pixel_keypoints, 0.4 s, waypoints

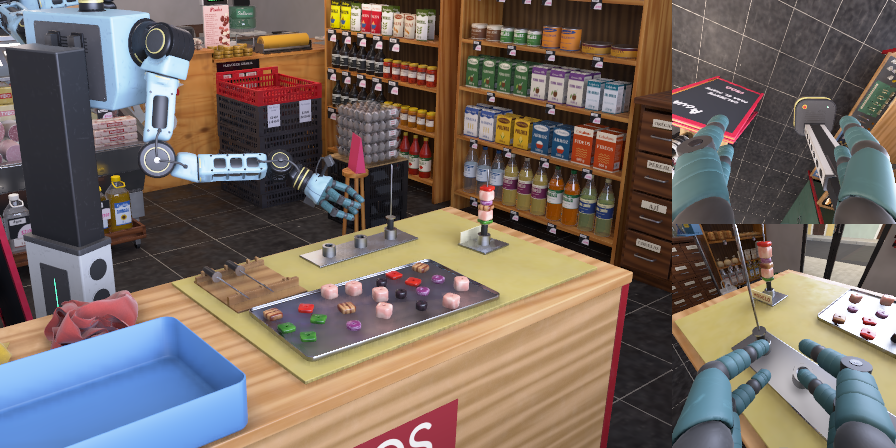R 47 -42 1998, 88 48 -2, -20 34 -92, 30, tips 19 -23 131, 19 23 131, -19 23 131, -19 -23 131. L -712 -517 2497, 0 94 34, 85 18 -49, 112, tips 19 66 131, 19 -66 131, -19 -66 131, -19 66 131. Base. Camera 751, 0 -94 -34

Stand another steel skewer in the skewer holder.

R458428464489484465482492469t500500500i500500500m500500500r500500500 L274201500293260500264256500
